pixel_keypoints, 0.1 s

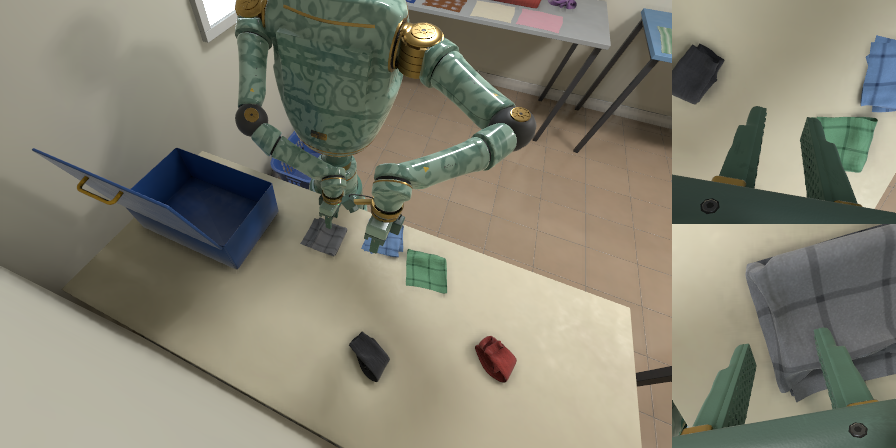R -15 -14 1112, -3 59 81, -42 73 -55, 45. L 102 48 775, -5 62 78, 42 -70 58, 27. Base. Camera 960, 1 -56 -83

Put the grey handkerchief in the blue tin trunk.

R496464513499487511491505511 L548481500 B500500500
